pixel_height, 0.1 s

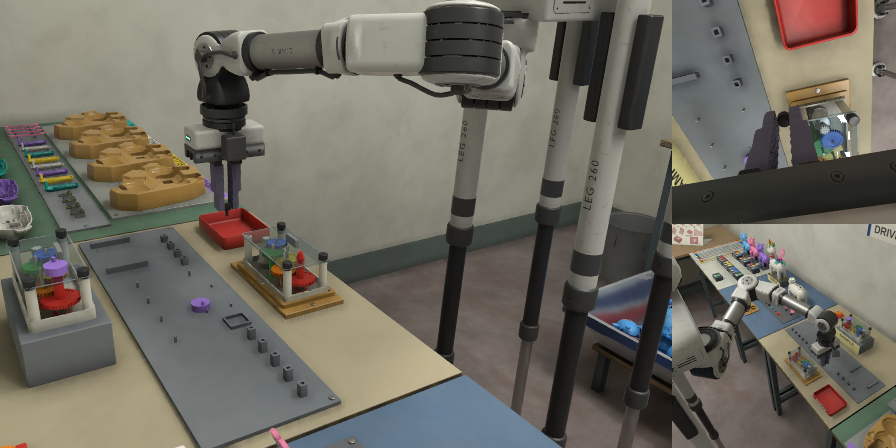R -161 353 953, -1 100 -1, 85 1 52, 12. Base. Camera 457, 1 38 93, 100 -3 0

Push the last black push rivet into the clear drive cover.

R242209097500500499488
